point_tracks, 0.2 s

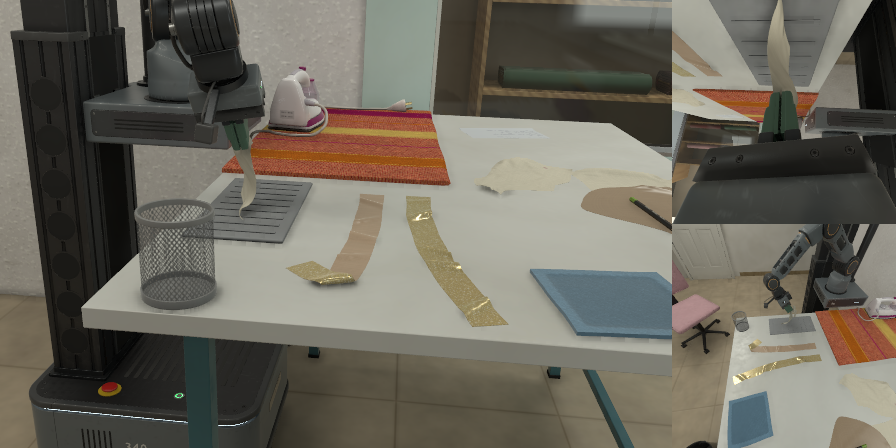R -141 -130 949, 11 65 76, -99 11 4, 1. Camera 1067, 3 -94 -33
0: (219.0, 67.0, 0.859)
1: (245.8, 133.8, 0.949)
2: (232.0, 135.5, 0.950)

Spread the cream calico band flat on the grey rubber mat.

0: (228.0, 80.1, 0.879)
1: (257.0, 141.6, 0.971)
2: (244.0, 143.5, 0.973)
